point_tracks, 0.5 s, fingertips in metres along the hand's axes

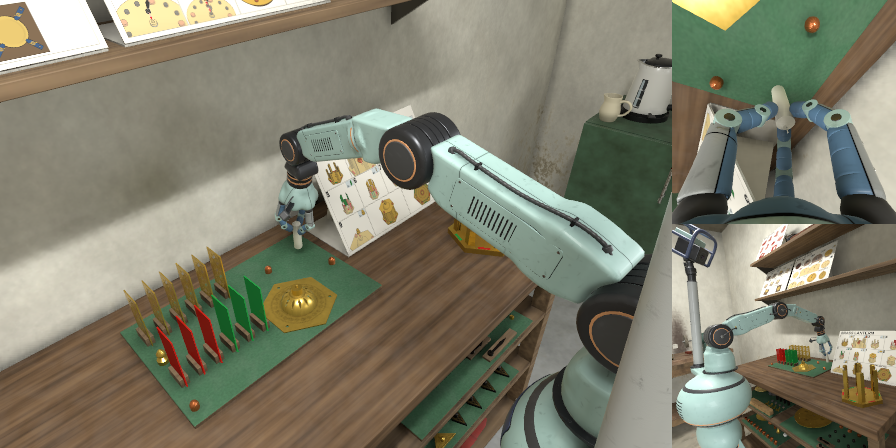R -100 5 1187, -10 70 70, -67 -57 47, 17, tips 0 -16 147, 14 8 146, -15 9 146. Base. Camera 1587, -5 -82 -57
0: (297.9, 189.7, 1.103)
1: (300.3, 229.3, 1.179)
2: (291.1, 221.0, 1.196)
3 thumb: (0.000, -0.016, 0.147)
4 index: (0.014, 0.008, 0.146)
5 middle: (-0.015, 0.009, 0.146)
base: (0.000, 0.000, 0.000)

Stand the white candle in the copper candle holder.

0: (305.4, 185.6, 1.097)
1: (305.7, 224.3, 1.175)
2: (299.9, 219.6, 1.185)
3 thumb: (0.000, -0.009, 0.143)
4 index: (0.005, 0.004, 0.142)
5 middle: (-0.005, 0.003, 0.142)
